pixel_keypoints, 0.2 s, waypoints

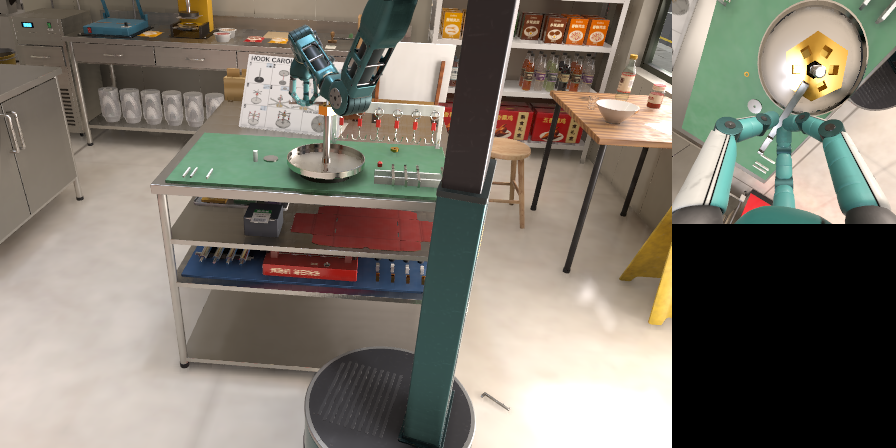R -96 -386 1713, -1 75 66, -2 66 -75, 3, tips 0 -15 152, 6 3 149, -6 4 148. Base. Camera 1558, 4 -87 -49

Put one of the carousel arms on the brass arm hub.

R468264500469315498469319502t500501498i504502501m496502500 B500500500
